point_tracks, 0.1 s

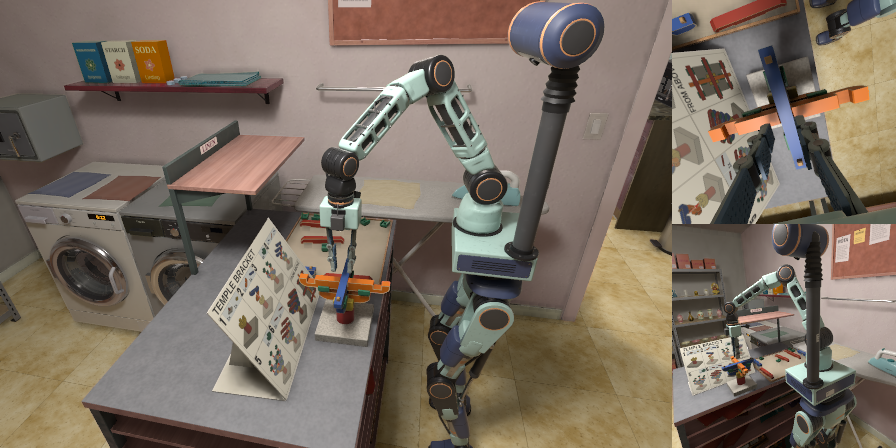R 16 105 1056, 2 88 48, 98 8 -19, 30. Base. Camera 844, -3 -87 -50
0: (340.3, 222.9, 0.998)
1: (331.7, 261.6, 1.061)
2: (350.3, 263.5, 1.051)
base: (0.000, 0.000, 0.000)

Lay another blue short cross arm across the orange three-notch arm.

0: (339.5, 210.0, 1.041)
1: (331.4, 247.5, 1.105)
2: (348.9, 250.0, 1.092)
